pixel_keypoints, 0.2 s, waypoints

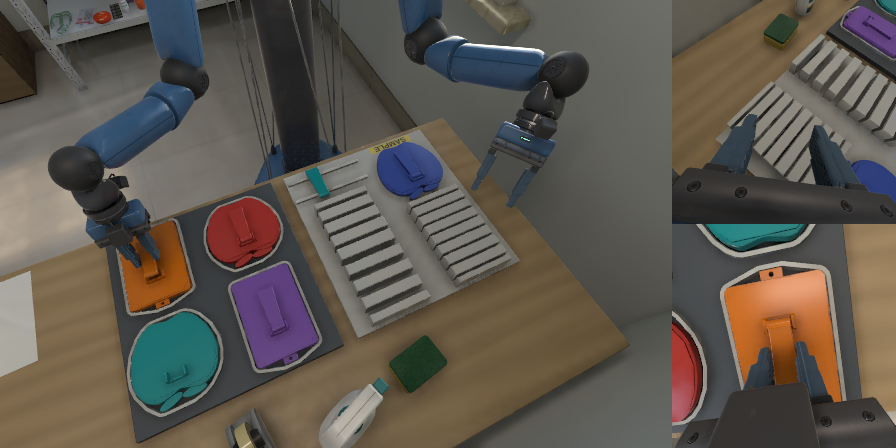R -397 67 746, 13 71 70, -91 37 -20, 28. L 304 -61 689, -36 86 36, -83 -47 29, 60. Base. Camera 741, 0 -49 -87

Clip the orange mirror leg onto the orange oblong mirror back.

R279486510316544506307550513 L690363500 B500500500
